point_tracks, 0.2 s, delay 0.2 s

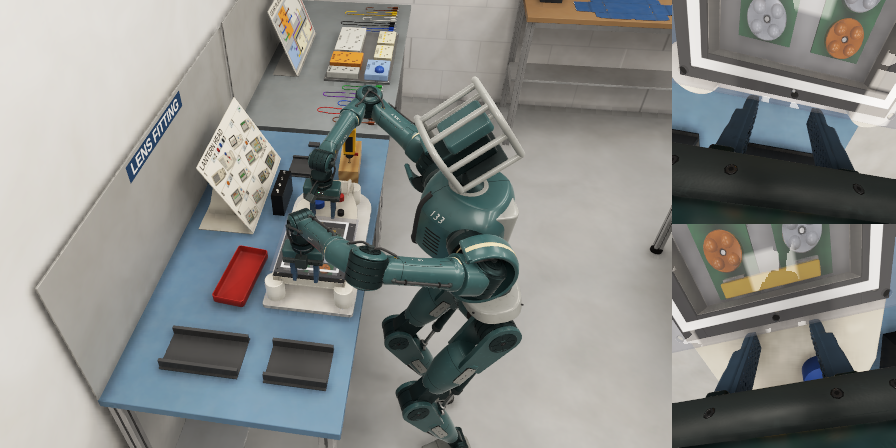R -40 -34 1865, 2 72 69, -99 -10 13, 50. L -86 149 1673, 2 75 67, 99 9 -13, 50. Base. Camera 1364, -2 -73 -68
0: (321.1, 183.1, 1.783)
1: (333.3, 213.4, 1.861)
2: (311.4, 211.3, 1.870)
10: (302.4, 245.2, 1.593)
11: (316.8, 277.0, 1.668)
12: (292.6, 274.4, 1.677)
base: (0.000, 0.000, 0.000)

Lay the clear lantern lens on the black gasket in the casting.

0: (320.7, 185.1, 1.785)
1: (332.9, 215.6, 1.862)
2: (311.0, 213.6, 1.871)
10: (302.6, 246.2, 1.600)
11: (316.9, 277.3, 1.677)
12: (292.9, 274.7, 1.685)
